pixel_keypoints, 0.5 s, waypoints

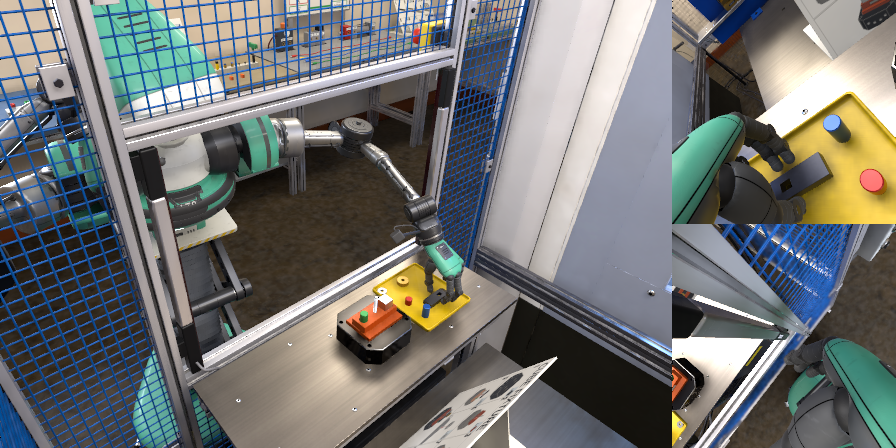R -353 -63 872, 75 32 58, -31 94 -13, 96, tips 15 -12 123, 21 106 124, 4 106 125, -13 107 122, -28 104 102. L 258 174 1172, -3 82 57, -67 -44 60, 34, tips 15 -23 125, 23 -71 125, 6 -72 126, -10 -40 66, -22 -39 59. Base. Camera 821, 2 -83 -56

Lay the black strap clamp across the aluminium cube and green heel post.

L607549503593597501608611505t500500500r500500500l500500500 B500500500
